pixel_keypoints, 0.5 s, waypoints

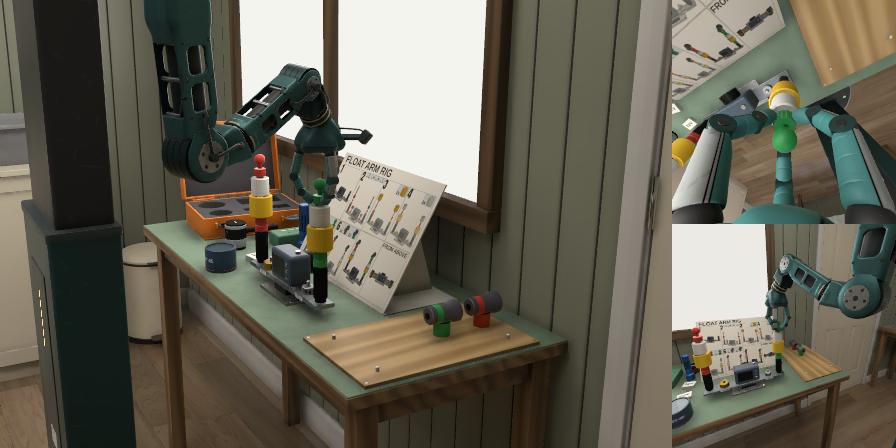R -32 -56 1636, 0 96 27, -50 23 -83, 23, tips 0 -19 151, 18 10 151, -17 10 152. Base. Camera 635, 0 -96 -27

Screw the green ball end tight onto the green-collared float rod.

R483368500487454499480459501t500499500i501500500m499500500 B500500500
